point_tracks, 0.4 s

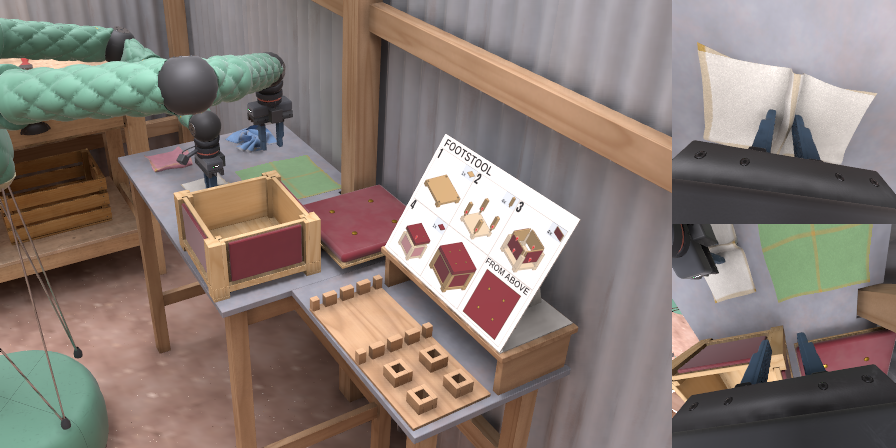R -173 -217 2026, 0 85 53, 87 -26 41, 37. L -364 -97 2205, 0 85 53, -50 -46 74, 24. Base. Camera 1103, 1 -85 -53
0: (268.6, 100.8, 1.962)
1: (261.0, 144.7, 2.014)
2: (280.1, 140.2, 2.037)
10: (207.1, 153.3, 2.141)
11: (207.9, 186.8, 2.221)
12: (213.5, 193.2, 2.189)
base: (0.000, 0.000, 0.000)

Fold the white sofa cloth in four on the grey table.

0: (268.9, 100.9, 1.962)
1: (261.2, 144.8, 2.014)
2: (280.3, 140.3, 2.038)
10: (206.9, 156.3, 2.148)
11: (208.2, 190.2, 2.225)
12: (212.9, 195.6, 2.198)
